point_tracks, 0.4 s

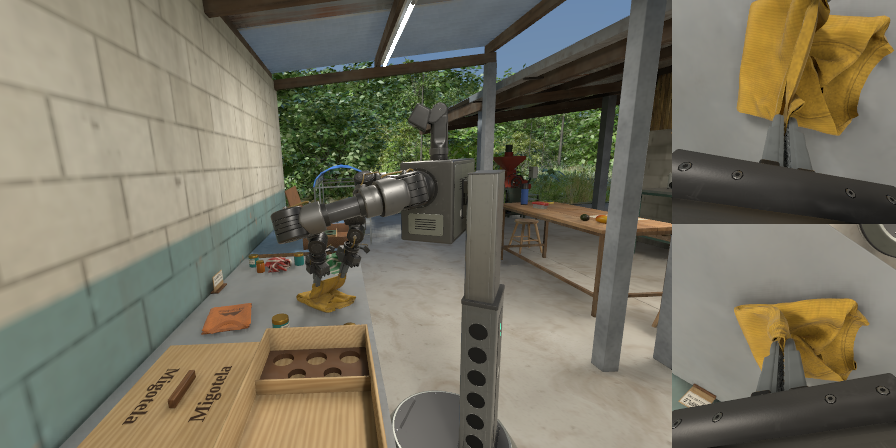R 26 225 1411, -28 89 36, 61 45 -65, 4. L -80 247 1330, -5 84 54, 61 46 -65, 4. Base. Camera 602, -5 -98 -19
0: (349.0, 250.4, 1.369)
1: (339.2, 272.1, 1.419)
2: (342.5, 275.0, 1.404)
10: (316.5, 259.4, 1.265)
11: (317.5, 283.3, 1.322)
12: (314.3, 280.1, 1.337)
base: (0.000, 0.000, 0.000)

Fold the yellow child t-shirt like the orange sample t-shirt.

0: (357.2, 263.1, 1.338)
1: (346.6, 284.0, 1.392)
2: (349.5, 286.9, 1.379)
10: (324.8, 273.3, 1.236)
11: (324.3, 296.4, 1.297)
12: (321.3, 293.0, 1.310)
